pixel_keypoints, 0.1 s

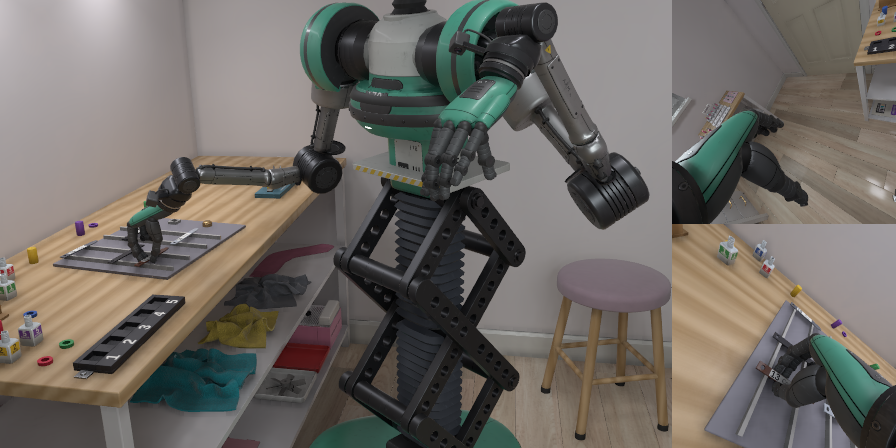R -427 73 1599, 0 95 32, -94 -11 31, 11, tips 15 32 125, 24 59 125, 6 58 126, -10 40 66, -21 39 60. L 167 -59 945, 4 95 31, 79 -22 58, 96, tips 15 12 123, 21 -106 124, 4 -106 125, -13 -107 122, -28 -104 102. Base. Camera 576, -4 -95 -31

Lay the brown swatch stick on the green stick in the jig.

R307468499316545500308543498t502519493i499493497m499492496r500500497l500500497 L624298500 B500500500
